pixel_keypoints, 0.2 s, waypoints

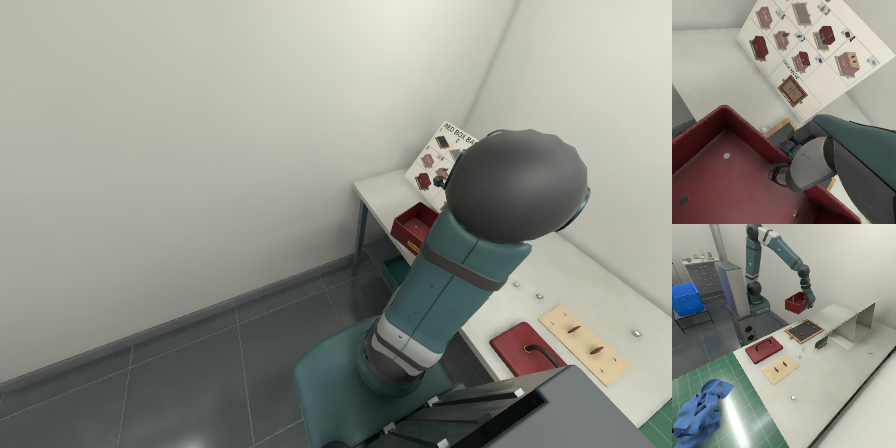R 334 16 709, -34 73 59, 72 -21 67, 9, tips 15 35 124, 24 59 126, 7 59 126. Base. Head -23 49. Camera 712, 0 -65 -76

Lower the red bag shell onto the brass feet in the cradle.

R633464494605510500608508491t500502500i500499500m500497499 B500500500
